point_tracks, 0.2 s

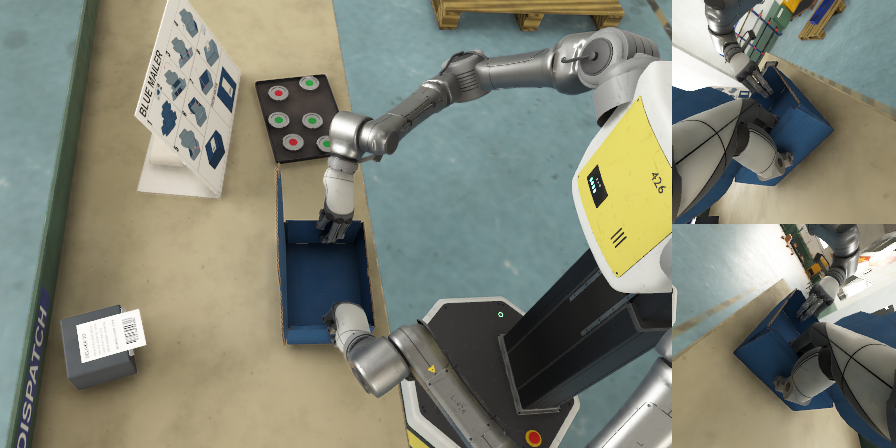R -22 15 1296, -41 60 69, 13 79 -60, 8, tips 17 41 131, 25 65 134, 7 64 133, -11 47 60. L -3 223 1166, -42 40 81, 2 90 -44, 8, tips 18 -42 131, 25 -67 134, 7 -66 134, -11 -48 60. Base. Camera 1141, 11 -53 -84
0: (347.8, 195.9, 1.214)
1: (324.5, 224.7, 1.305)
2: (326.0, 234.6, 1.288)
3: (0.017, 0.041, 0.131)
4: (0.025, 0.065, 0.134)
5: (0.007, 0.064, 0.133)
6: (-0.011, 0.047, 0.060)
10: (360.6, 317.6, 1.068)
11: (333.6, 340.6, 1.160)
12: (333.4, 326.8, 1.172)
13: (0.018, -0.042, 0.131)
14: (0.025, -0.067, 0.134)
15: (0.007, -0.066, 0.134)
16: (-0.011, -0.048, 0.060)
base: (0.000, 0.000, 0.000)

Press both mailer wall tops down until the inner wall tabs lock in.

0: (346.8, 204.5, 1.223)
1: (324.6, 229.9, 1.319)
2: (325.3, 237.4, 1.308)
3: (0.017, 0.049, 0.129)
4: (0.024, 0.061, 0.133)
5: (0.007, 0.061, 0.132)
10: (358.1, 316.3, 1.090)
11: (333.2, 342.4, 1.177)
12: (332.6, 333.1, 1.188)
13: (0.018, -0.049, 0.129)
14: (0.024, -0.064, 0.133)
15: (0.006, -0.062, 0.132)
16: (-0.011, -0.047, 0.060)
